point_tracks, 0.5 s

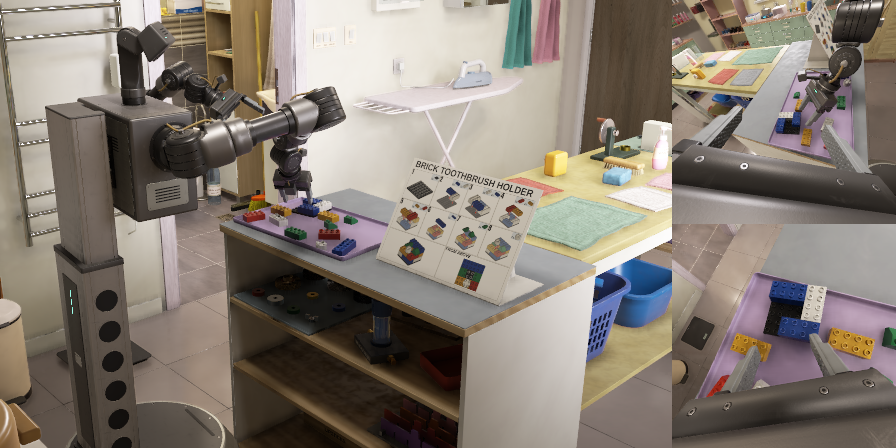R -120 -79 2629, 13 58 81, 97 7 -21, 69. L -272 -328 2657, 84 52 -14, -49 65 -58, 110. Base. Camera 870, 0 -94 -33
0: (290.2, 174.1, 2.533)
1: (283.2, 197.0, 2.639)
2: (310.6, 198.9, 2.620)
10: (218.2, 101.0, 2.674)
11: (237.9, 131.7, 2.620)
12: (260.5, 108.0, 2.695)
base: (0.000, 0.000, 0.000)

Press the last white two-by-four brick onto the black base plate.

0: (287.7, 180.0, 2.506)
1: (267.6, 205.6, 2.586)
2: (295.1, 202.4, 2.615)
10: (218.2, 101.0, 2.675)
11: (237.9, 131.7, 2.620)
12: (260.5, 108.1, 2.695)
